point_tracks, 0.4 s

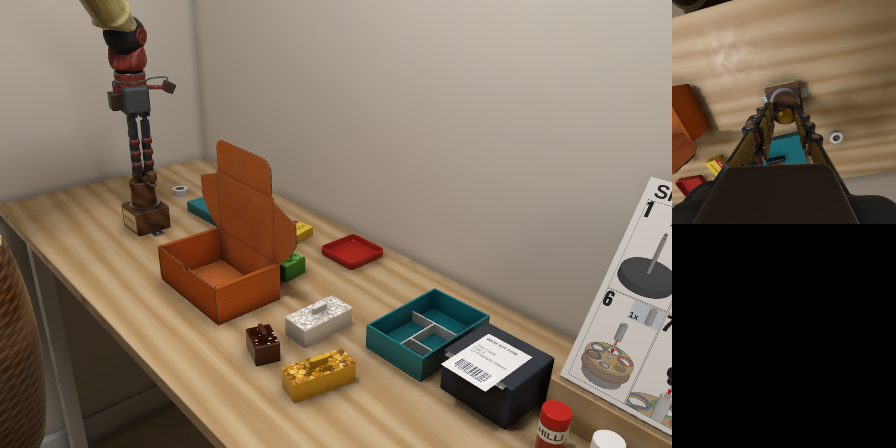R -437 -134 1364, -3 91 42, -53 -37 76, 34. Base. Camera 625, 2 -90 -43
0: (132.7, 109.8, 1.313)
1: (142.2, 166.4, 1.343)
2: (135.3, 159.3, 1.384)
base: (0.000, 0.000, 0.000)

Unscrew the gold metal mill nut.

0: (132.3, 110.0, 1.314)
1: (131.3, 166.8, 1.341)
2: (145.4, 159.4, 1.387)
